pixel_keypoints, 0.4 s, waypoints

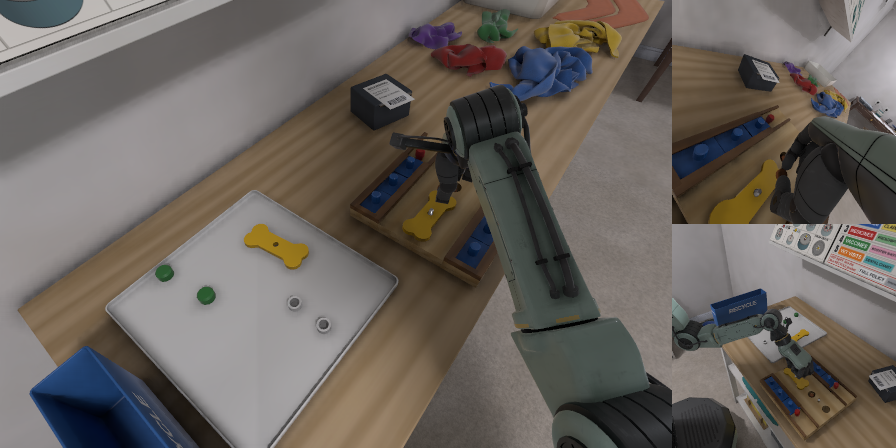R 204 -65 670, 3 64 77, 35 -73 59, 3, tips 22 39 128, 24 70 130, 8 53 83, -13 50 74. Base. Camera 573, -3 -63 -78

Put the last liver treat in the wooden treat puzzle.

R653316629636397616636389610t500502499i500498499m500500500r500500500 B500500500
